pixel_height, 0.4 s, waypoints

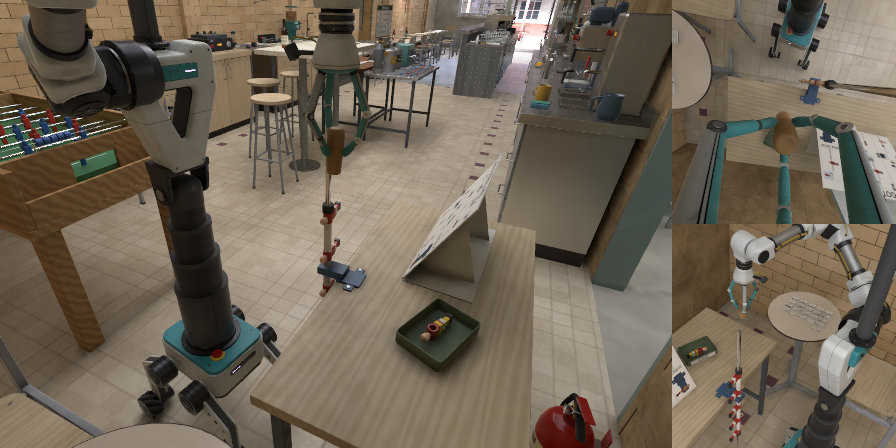R 3 244 706, 0 100 0, 72 0 70, 25, tips 0 -18 197, 16 10 199, -18 10 199. Base. Camera 661, 1 50 86, 100 -2 0

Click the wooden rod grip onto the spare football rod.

R332094505500500500509t500530489i459477477m543476477 B500500500
